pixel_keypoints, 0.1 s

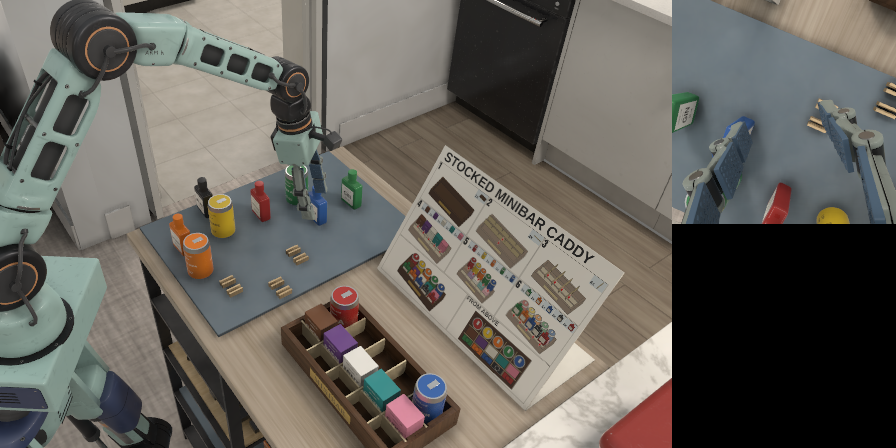R -46 -54 1364, 16 71 68, -29 69 -66, 69. Base. Camera 1909, 2 -74 -67

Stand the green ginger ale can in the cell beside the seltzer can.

R464376522482427519463466522 B500500500
